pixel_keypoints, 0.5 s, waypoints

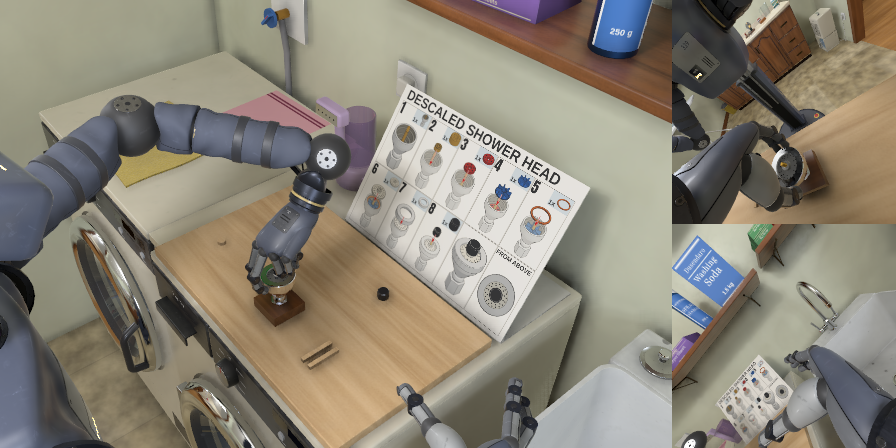R 132 178 743, -8 -57 82, 100 1 10, 96, tips 15 -12 123, 21 106 124, 4 106 125, -13 107 122, -28 104 102. L -98 83 1182, 0 76 65, 72 -45 53, 58, tips 15 -10 124, 24 -83 125, 6 -83 126, -10 -42 56, -22 -42 51. Camera 930, 0 -76 -64

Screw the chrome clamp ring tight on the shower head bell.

R653880500 L437490501444546511439599490t500503500i499496500m500497500r500502506l501502507
